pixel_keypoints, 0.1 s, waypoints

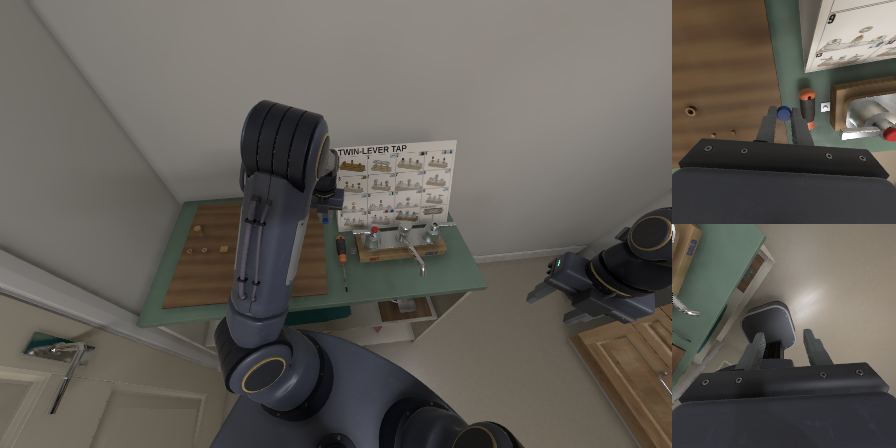R 410 157 453, 0 62 79, 78 49 -38, 53. L -33 -17 778, 0 62 78, 99 11 -8, 19. Base. Head 25 52. Camera 1584, 0 -62 -78

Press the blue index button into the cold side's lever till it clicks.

R770581500692605500735640500 L525444480524487482518484484 B500500500 E499500
